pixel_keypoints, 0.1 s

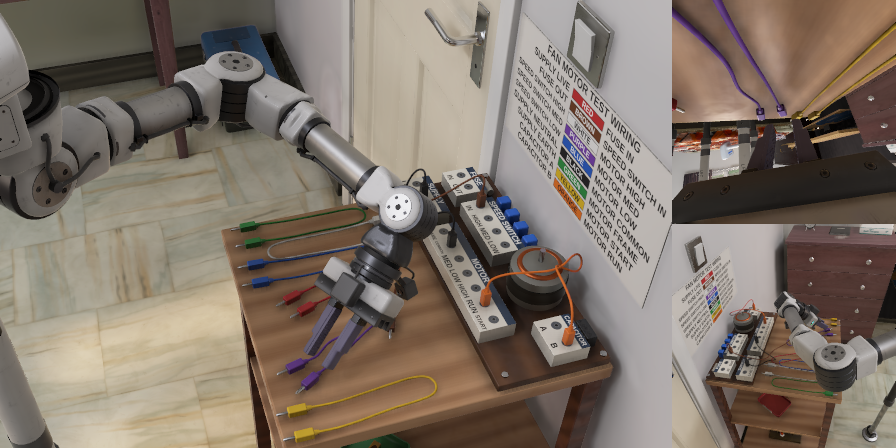R -19 176 1195, -52 85 4, 73 47 -51, 24. Base. Camera 1802, -1 -74 -68

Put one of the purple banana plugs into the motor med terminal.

R521602504465701503489727503
